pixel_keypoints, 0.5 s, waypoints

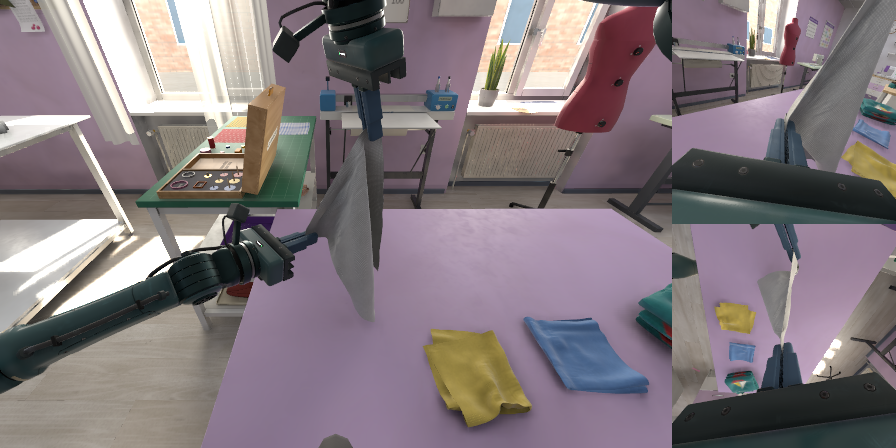R 53 -137 400, 23 69 68, -46 -54 71, 2. L -51 26 535, 74 -26 62, 66 47 -59, 2. Base. Head 0 35. Camera 1339, 0 -81 -58

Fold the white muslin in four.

R533220531543366522537360514 L400523536465516503462509501 B500500500
